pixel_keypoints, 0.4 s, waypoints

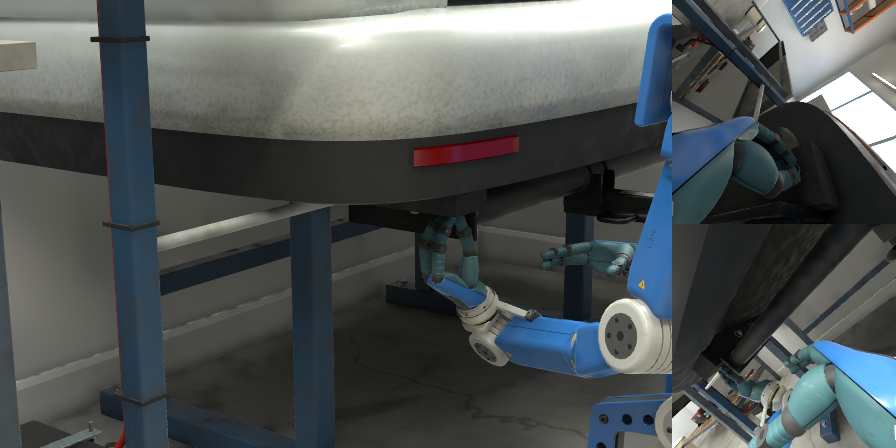R 376 63 1734, -72 16 -68, -70 -14 70, 96, tips 15 -12 123, 21 106 124, 4 106 125. L 167 -2 1628, -1 -97 -22, 87 -11 47, 6, tips 17 -35 124, 23 -55 124, 6 -56 124. Base. Camera 547, -2 -98 -22

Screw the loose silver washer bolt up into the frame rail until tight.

R782539500i500500501 L611615500622495499601498501t500503500i500495500m500496500 B500500500
